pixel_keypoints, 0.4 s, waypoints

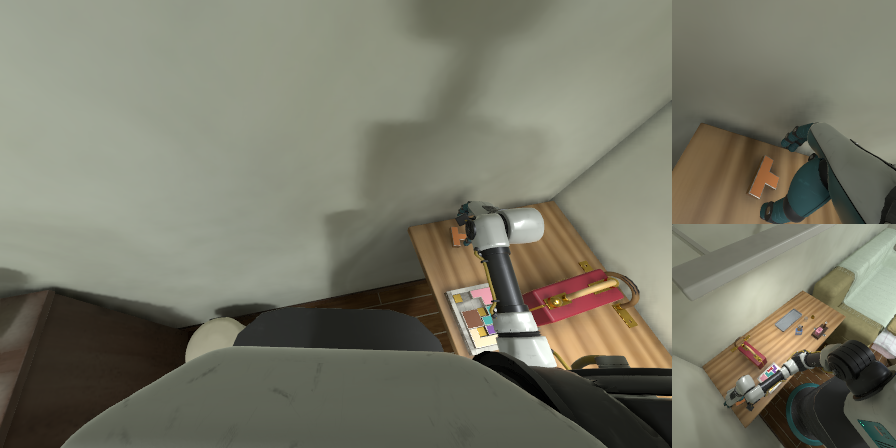R 379 11 766, 0 51 86, 13 -86 50, 81, tips 15 -1 124, 23 95 125, 7 95 125, -10 40 66, -22 39 59. Base. Camera 1544, 0 -50 -86

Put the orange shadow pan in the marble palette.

R637485566622539557617492558t500500500i500500500m500500500r500500500l500500500 B500500500
